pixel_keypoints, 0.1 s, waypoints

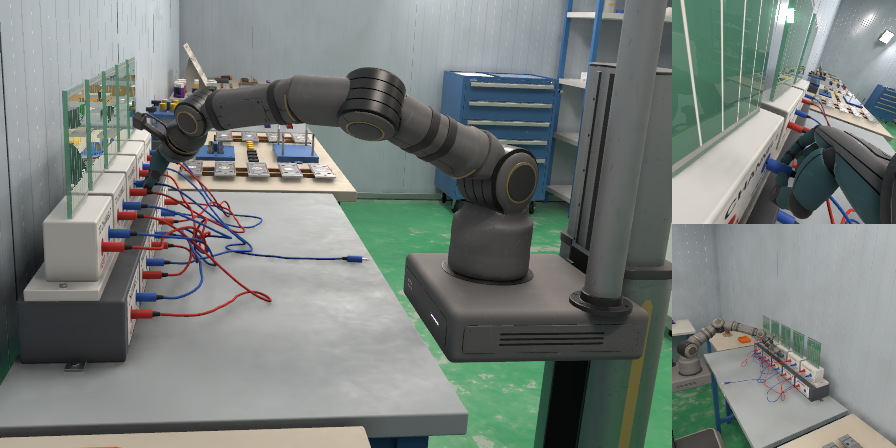R -346 -65 1371, -54 82 19, -10 -29 95, 1, tips 12 29 90, 16 47 91, 5 38 53. Base. Camera 439, 5 -96 -26

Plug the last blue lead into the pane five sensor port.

R341362499308448501309444497t506517491i504483488m500500500 B500500500
